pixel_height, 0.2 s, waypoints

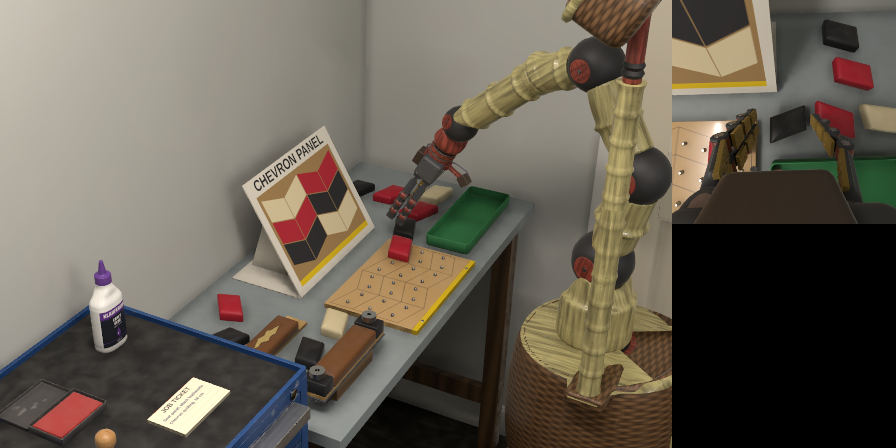R 165 1194 2226, -41 88 23, 47 -1 88, 85. Camera 1268, 0 49 87, 100 0 0

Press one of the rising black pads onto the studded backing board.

R405206071500503502500
